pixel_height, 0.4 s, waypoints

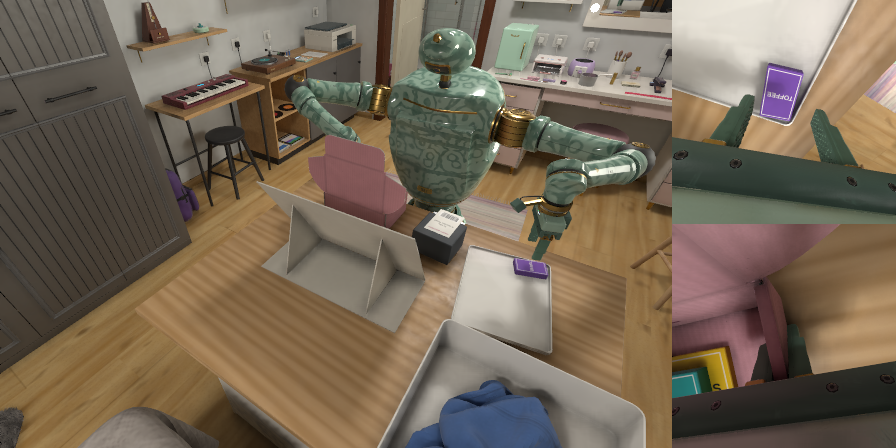R -26 706 1019, -24 90 -36, -82 0 57, 9. L 511 636 690, 0 100 1, 27 -1 96, 64. Base. Camera 727, -1 62 78, 100 2 0

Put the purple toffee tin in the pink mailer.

R332200015499500501498 L537249083500500499500 B500500500
